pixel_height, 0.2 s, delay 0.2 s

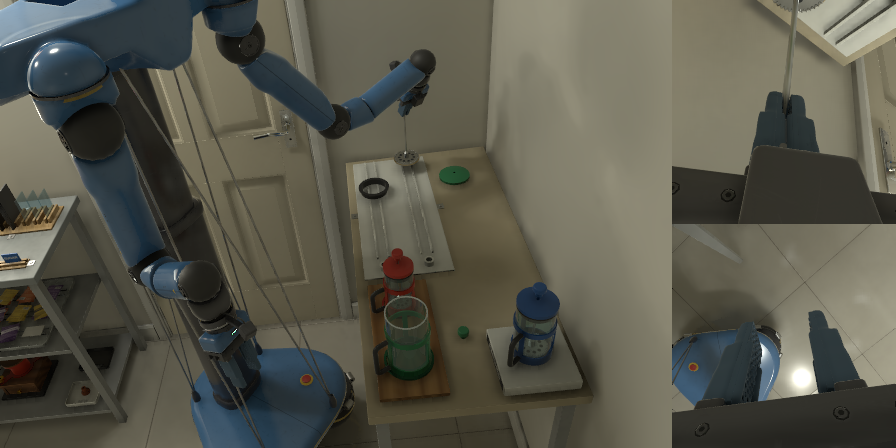R -292 920 687, 19 96 -22, -48 -10 -87, 39. L 108 912 1652, -25 88 41, -85 0 -52, 5. Base. Camera 1136, -8 63 77, 99 12 0

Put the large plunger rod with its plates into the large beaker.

R245371216 L403108231500500500495 B500500500
